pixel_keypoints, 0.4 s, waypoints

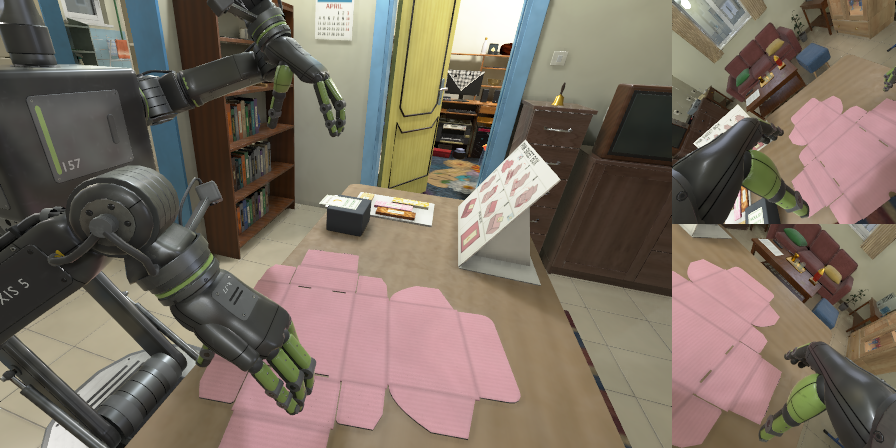R -96 167 379, -14 86 50, 98 19 -6, 96, tips 15 -12 123, 21 106 124, 4 106 125, -13 107 122, -28 104 102. L -58 -172 574, -5 89 45, -95 -18 25, 96, tips 15 12 123, 21 -106 124, 4 -106 125, -13 -107 122, -28 -104 102. Base. Camera 1240, 5 -89 -45

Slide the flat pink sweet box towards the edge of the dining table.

R445557596392664559483687580t500500500i500500500m500500500r500500500l500500500 L466235499 B500500500
